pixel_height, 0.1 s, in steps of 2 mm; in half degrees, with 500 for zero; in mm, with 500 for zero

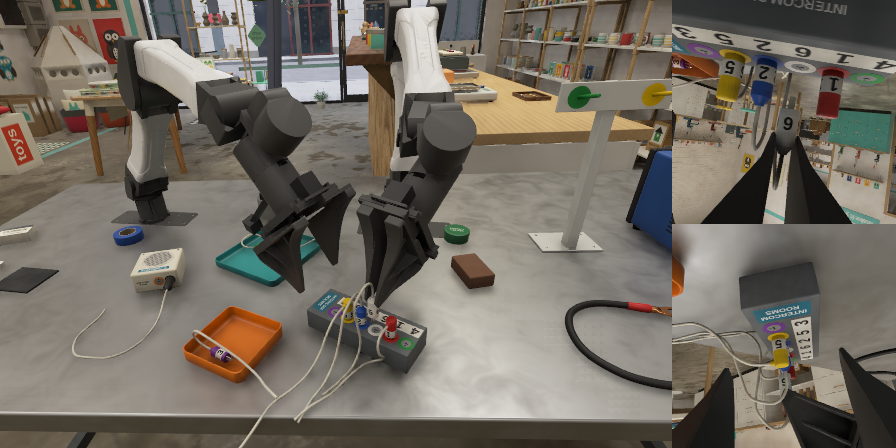R -43 302 440, 54 75 -38, 58 0 82, 75. L 37 298 375, -58 53 -62, 73 1 -68, 13. Camera 1188, -2 46 89, 100 4 0

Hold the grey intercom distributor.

R318283432500500500500 L377299440500500500490
